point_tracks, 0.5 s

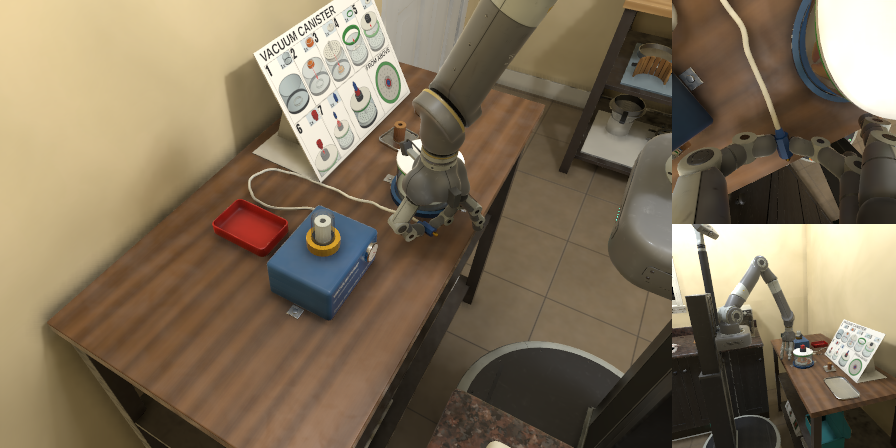R 174 11 997, 2 67 74, 90 -33 28, 13, tips 0 -21 157, 30 104 172, 0 16 159, -30 97 175. Base. Camera 776, 0 -68 -73
0: (433.4, 182.9, 0.908)
1: (418.6, 231.7, 0.992)
2: (433.3, 226.0, 1.001)
3: (0.000, -0.021, 0.157)
4: (0.030, 0.104, 0.172)
5: (0.000, 0.016, 0.159)
6: (-0.030, 0.097, 0.175)
base: (0.000, 0.000, 0.000)

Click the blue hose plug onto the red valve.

0: (436.7, 175.4, 0.890)
1: (424.4, 224.7, 0.976)
2: (433.6, 221.1, 0.982)
3: (0.000, -0.007, 0.150)
4: (0.030, 0.102, 0.172)
5: (0.000, -0.006, 0.147)
6: (-0.030, 0.095, 0.176)
